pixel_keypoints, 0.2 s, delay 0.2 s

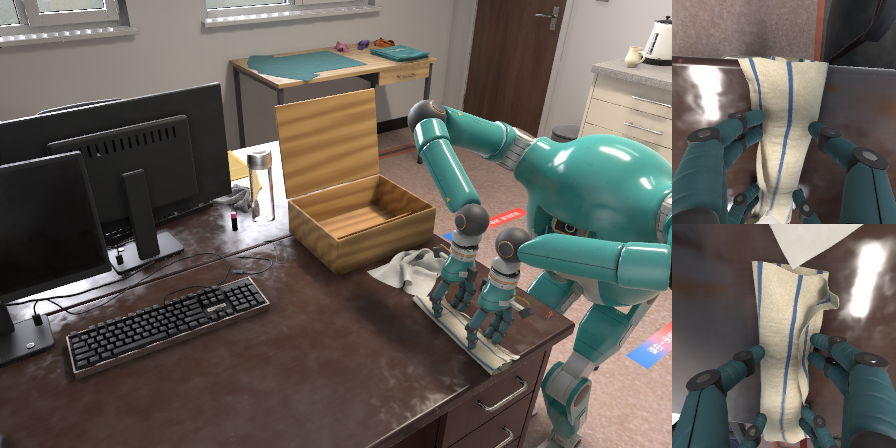R 262 200 1202, -13 89 44, 81 -16 56, 48, tips 0 -30 146, 12 36 147, -12 34 147. L 324 251 1119, -13 89 43, -82 15 -55, 49, tips 0 36 145, 12 -29 147, -12 -31 147. Base. Camera 810, 1 -86 -51

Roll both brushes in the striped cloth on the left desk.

R625560507600630501621621505t500493500i500500500m500502500 L663601506636675501658664505t500501500i500492500m500495499
